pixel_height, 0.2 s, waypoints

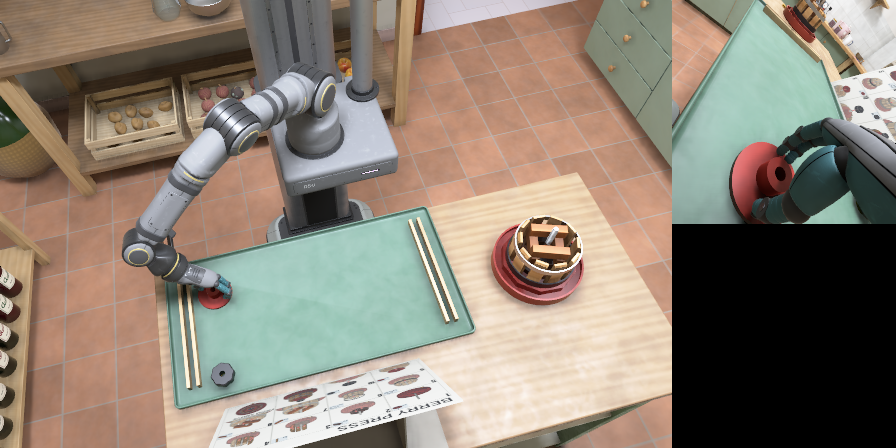R -342 1103 500, 0 100 0, 97 0 -24, 50, tips 13 8 104, 20 70 105, 5 71 105. Base. Camera 1128, -5 85 52, 100 5 0

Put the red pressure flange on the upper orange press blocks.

R212289025500500500488t500505500i500493500m500493500 B500499500
